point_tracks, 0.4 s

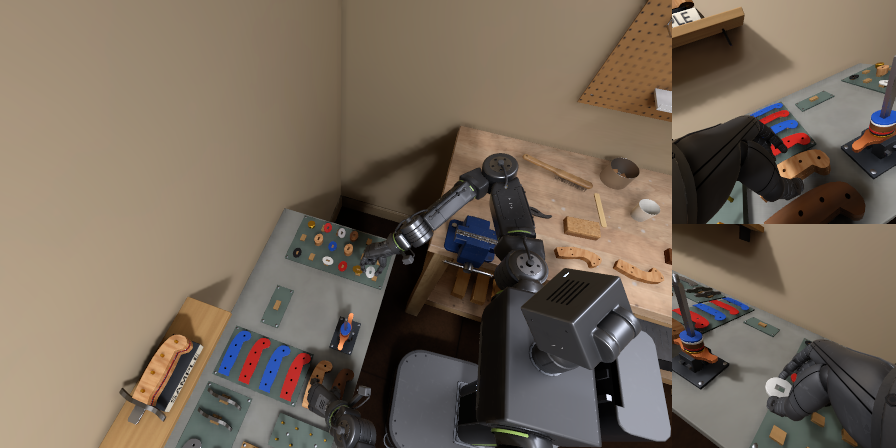R 105 145 1110, -13 81 58, -96 -24 12, 14, tips 13 21 104, 13 57 105, 5 38 53, -8 34 48, -18 34 43. L -26 424 957, 11 14 98, 93 34 -15, 24, tips 13 -14 104, 13 -64 106, 6 -36 62, -8 -34 55, -18 -33 50. Base. Camera 1122, -1 -51 -86
0: (377.1, 239.8, 1.040)
1: (374.8, 271.9, 1.108)
2: (364.1, 269.1, 1.112)
3: (0.013, 0.021, 0.104)
4: (0.013, 0.057, 0.105)
5: (0.005, 0.038, 0.053)
6: (-0.008, 0.034, 0.048)
7: (-0.018, 0.034, 0.043)
10: (317.9, 399.6, 0.839)
11: (332.7, 387.5, 0.954)
12: (317.3, 380.8, 0.960)
13: (0.013, -0.014, 0.104)
14: (0.013, -0.064, 0.106)
15: (0.006, -0.036, 0.062)
16: (-0.008, -0.034, 0.055)
17: (-0.018, -0.033, 0.050)
base: (0.000, 0.000, 0.000)

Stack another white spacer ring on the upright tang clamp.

0: (365.1, 259.5, 0.932)
1: (360.2, 293.2, 1.000)
2: (353.3, 291.0, 1.003)
3: (0.014, 0.036, 0.101)
4: (0.015, 0.043, 0.101)
6: (-0.009, 0.035, 0.047)
7: (-0.018, 0.034, 0.044)
10: (317.9, 399.7, 0.839)
11: (332.7, 387.6, 0.954)
12: (317.3, 380.9, 0.960)
14: (0.013, -0.065, 0.106)
